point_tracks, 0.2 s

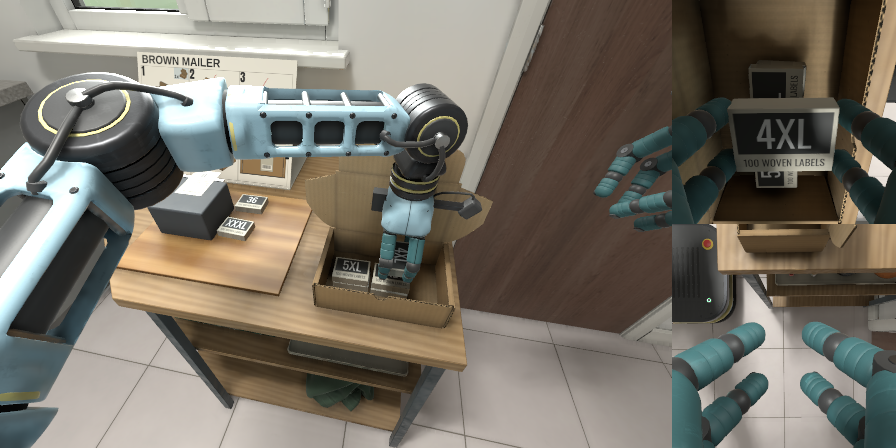R 344 -24 351, -38 62 69, 20 -67 72, 21, tips 19 -19 131, 19 19 131, -19 19 131, -19 -19 131. L 97 51 478, -1 73 68, -20 67 -72, 58, tips 19 37 131, 19 -38 131, -19 -37 131, -19 37 131. Base. Head 11 43. Camera 459, 0 -73 -68
0: (767.9, 114.4, 0.268)
1: (636.4, 214.2, 0.336)
2: (618.7, 192.4, 0.365)
3: (0.019, -0.019, 0.131)
4: (0.019, 0.019, 0.131)
5: (-0.019, 0.019, 0.131)
6: (-0.019, -0.019, 0.131)
10: (408.3, 195.4, 0.396)
11: (394.1, 273.9, 0.450)
12: (396.6, 237.7, 0.506)
13: (0.019, 0.037, 0.131)
14: (0.019, -0.038, 0.131)
15: (-0.019, -0.037, 0.131)
16: (-0.019, 0.037, 0.131)
base: (0.000, 0.000, 0.000)
head: (0.201, 0.749)

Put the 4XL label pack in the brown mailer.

0: (767.8, 114.3, 0.268)
1: (636.4, 214.2, 0.336)
2: (618.5, 192.2, 0.365)
10: (405.6, 204.1, 0.408)
11: (392.9, 275.7, 0.468)
12: (395.0, 246.7, 0.513)
13: (0.019, 0.026, 0.130)
14: (0.019, -0.022, 0.129)
15: (-0.019, -0.021, 0.129)
16: (-0.019, 0.021, 0.129)
